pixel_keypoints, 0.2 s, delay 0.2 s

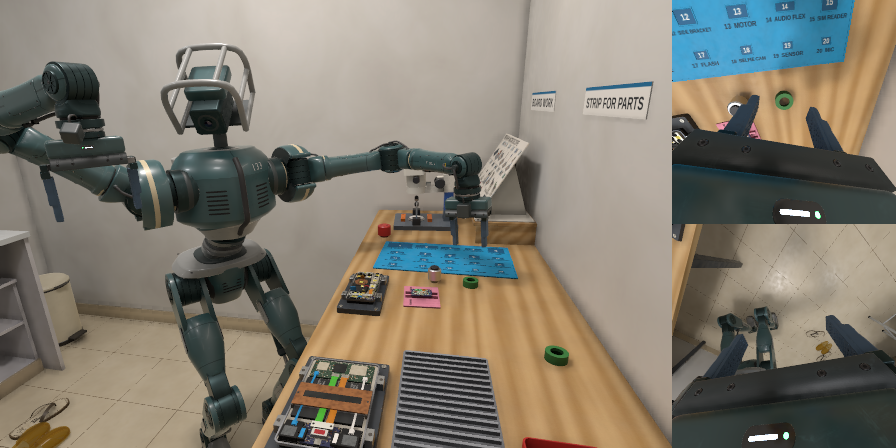R -418 -29 688, 5 96 29, -81 21 -55, 110. L 366 47 1063, 13 96 25, 81 4 -59, 66. Base. Camera 484, -5 -96 -29

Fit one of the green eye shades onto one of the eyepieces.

R249372500 L636490475649560481617551481 B500500500
